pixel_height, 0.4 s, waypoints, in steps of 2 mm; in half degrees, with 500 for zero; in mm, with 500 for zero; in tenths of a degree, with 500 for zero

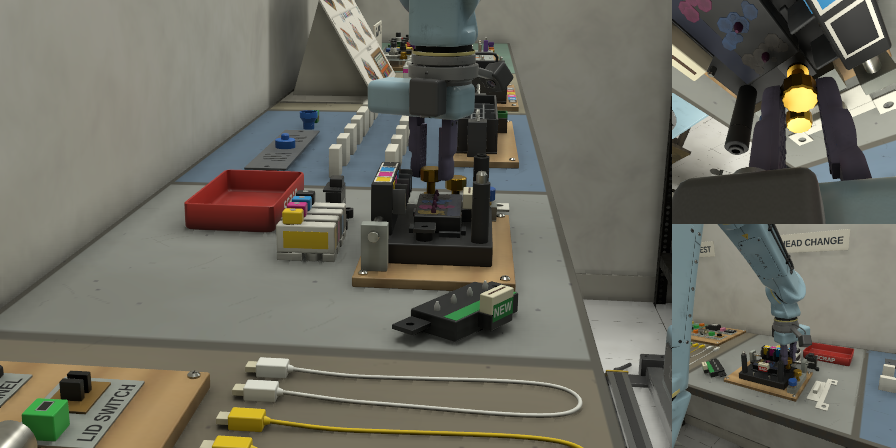R 107 217 985, 0 100 0, -84 0 54, 20. Base. Camera 1141, 0 27 96, 100 1 0

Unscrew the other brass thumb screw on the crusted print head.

R441165462500453500515 B500500500
